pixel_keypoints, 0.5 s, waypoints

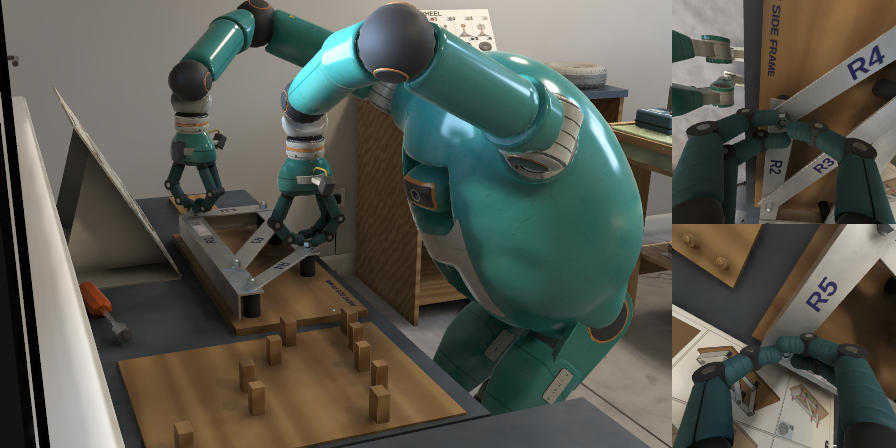R -256 -25 1547, -2 95 30, 86 17 -49, 0, tips 0 -10 129, 12 1 127, -12 14 131. L -49 33 1375, -1 95 31, -90 13 -42, 1, tips 0 11 129, 12 -13 131, -12 0 127. Base. Camera 504, 1 -95 -30

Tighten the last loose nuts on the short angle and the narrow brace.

R358385496362480498360483495t500509495i500500500m500489495 L472422500469527506476531494t500491494i500512494m500502500 B500501500
